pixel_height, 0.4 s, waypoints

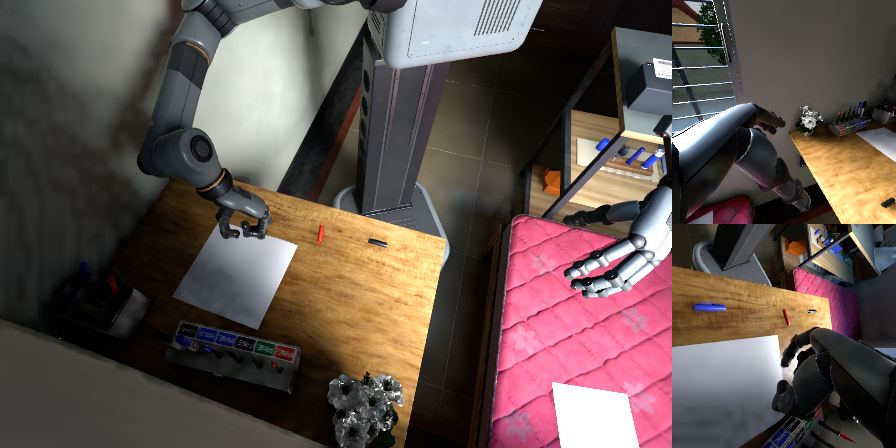R -199 646 352, -20 88 -43, 92 32 24, 9, tips 18 28 107, 26 65 109, 6 44 75, -13 41 66. L 357 488 245, -63 77 7, 33 18 92, 96, tips 17 13 122, 29 -106 123, 6 -107 125, -18 -107 121. Base. Camera 754, -1 86 51, 100 1 0

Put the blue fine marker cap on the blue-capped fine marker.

R255213081540469509501t500500500i500500499m500500500r500500499 L574246265500500500500 B500500500
